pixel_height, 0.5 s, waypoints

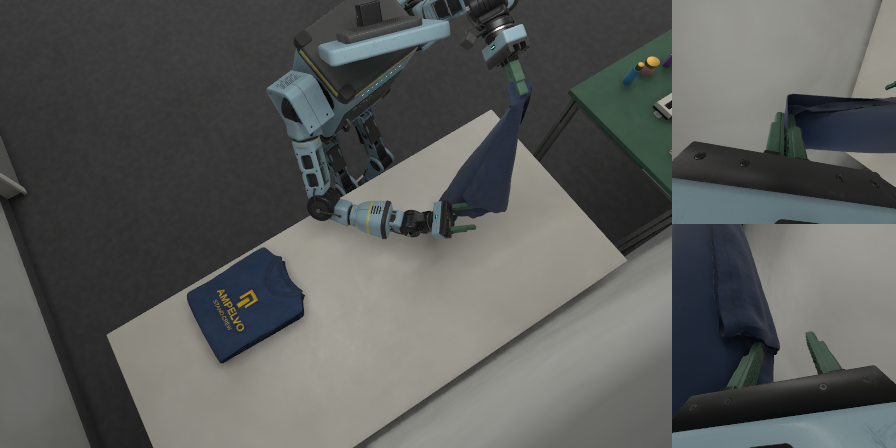R 340 1320 521, 80 -58 -13, -15 1 -99, 60. L 354 853 628, 34 38 -86, -13 93 35, 3. Base. Camera 1623, -5 93 36, 100 5 0

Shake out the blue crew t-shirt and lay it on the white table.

R471212331 L519089770500500500497
